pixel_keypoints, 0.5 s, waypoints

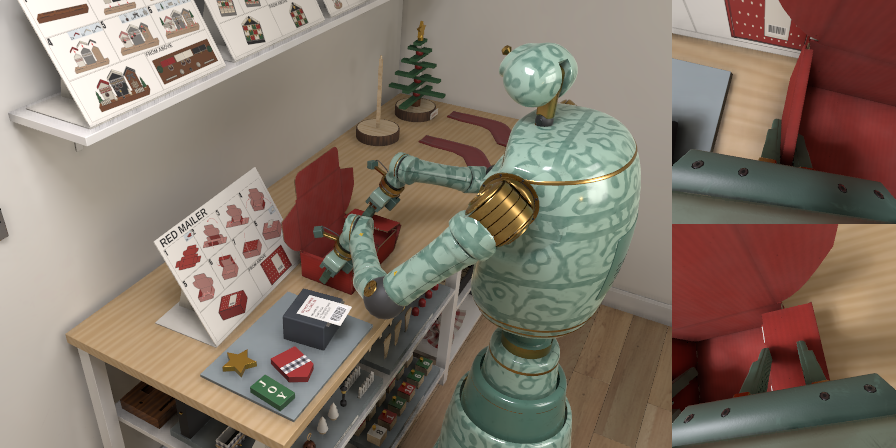R 91 -24 1976, -47 61 64, 50 -41 76, 36. L -27 145 1845, -40 61 68, 52 -46 72, 9. Base. Camera 1143, 1 -84 -54

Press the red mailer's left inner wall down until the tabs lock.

R550447501524492501533480501 L506540501491575499486582502 B500500500
